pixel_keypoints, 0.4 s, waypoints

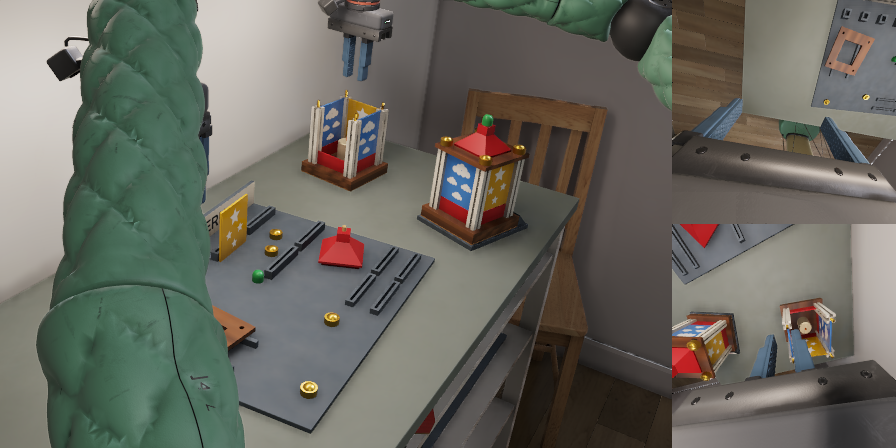R 36 -285 1473, -8 87 48, -82 -34 46, 22. L -175 -11 753, -8 87 48, 52 -37 77, 110. Base. Camera 709, 8 -87 -48

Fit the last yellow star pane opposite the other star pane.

R476208423482314426461306426 L313304499 B500500500
